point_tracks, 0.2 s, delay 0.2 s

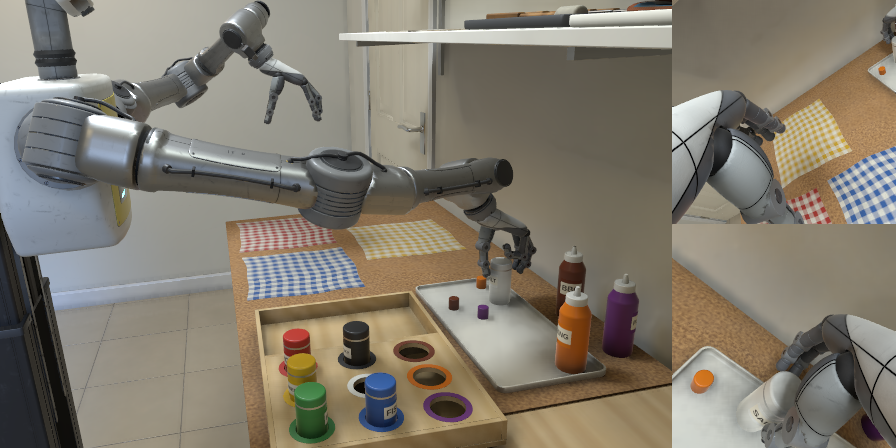R 349 91 1217, 5 95 32, 97 -12 23, 58, tips 13 14 134, 26 88 136, 7 88 135, -11 44 71. L -106 -261 1417, 4 95 31, -97 12 -23, 104, tips 9 10 133, 25 -112 135, 6 -113 135, -11 -113 131. Base. Camera 568, -4 -95 -32
0: (503.8, 212.1, 1.179)
1: (484.2, 269.1, 1.208)
2: (517.8, 263.9, 1.226)
3: (0.013, 0.014, 0.134)
4: (0.026, 0.088, 0.136)
5: (0.007, 0.088, 0.135)
6: (-0.011, 0.044, 0.071)
10: (288.6, 65.7, 1.379)
11: (266.7, 118.2, 1.403)
12: (316.4, 114.4, 1.431)
13: (0.009, 0.010, 0.133)
14: (0.025, -0.112, 0.135)
15: (0.006, -0.113, 0.135)
16: (-0.011, -0.113, 0.131)
base: (0.000, 0.000, 0.000)

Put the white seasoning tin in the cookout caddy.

0: (503.7, 212.0, 1.177)
1: (484.3, 269.1, 1.206)
2: (517.7, 263.9, 1.224)
3: (0.012, 0.013, 0.134)
6: (-0.011, 0.044, 0.070)
10: (288.6, 65.6, 1.379)
11: (266.7, 118.2, 1.402)
12: (316.3, 114.4, 1.431)
